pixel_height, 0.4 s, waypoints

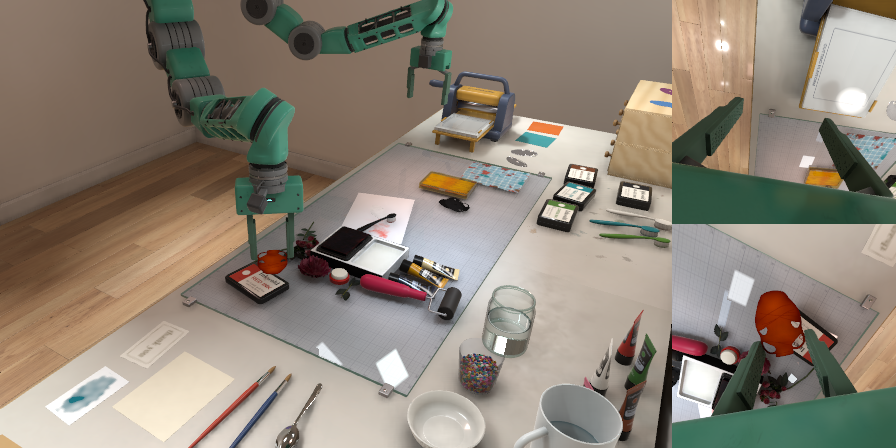R -103 539 837, 2 99 -12, -99 0 -13, 52. L 282 491 1650, 0 100 -2, 81 -1 -59, 104. Base. Camera 624, 1 49 87, 100 -2 0

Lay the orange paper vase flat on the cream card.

R270256084499501500499 L426096133
